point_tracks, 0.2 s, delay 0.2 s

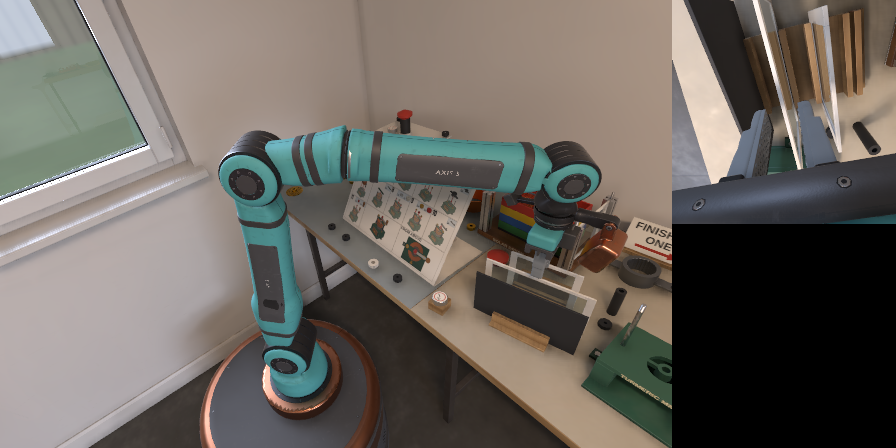R 420 87 755, 15 78 61, 66 -54 52, 26. Base. Camera 754, -15 -78 -60
0: (551.8, 219.6, 0.682)
1: (535.6, 272.4, 0.743)
2: (544.0, 259.0, 0.767)
base: (0.000, 0.000, 0.000)

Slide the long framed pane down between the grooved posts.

0: (549.6, 227.0, 0.696)
1: (533.9, 278.2, 0.757)
2: (542.1, 264.9, 0.781)
